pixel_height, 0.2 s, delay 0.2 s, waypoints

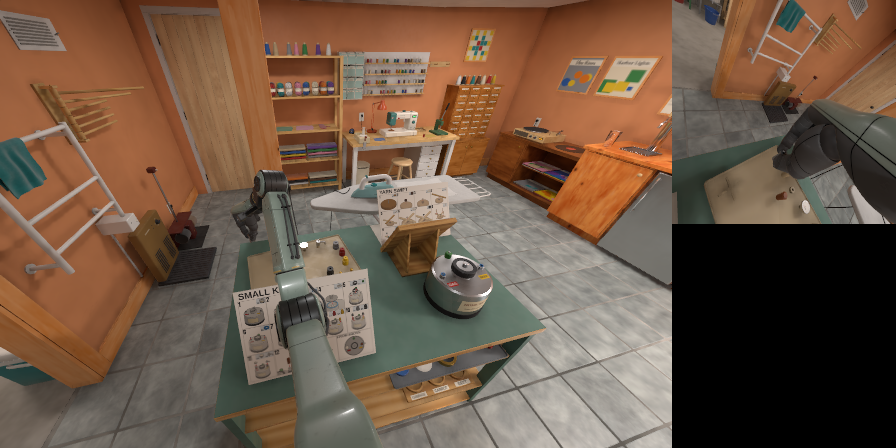R -292 490 611, -5 100 4, -82 -6 57, 0, tips 19 45 149, 22 68 151, 8 54 78, -13 51 69. Base. Head 57 36. Camera 830, 0 59 81, 100 0 0

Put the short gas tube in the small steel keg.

R280238324499500499500t501507498i501493498m500500500r500499500 B500500500 E499500
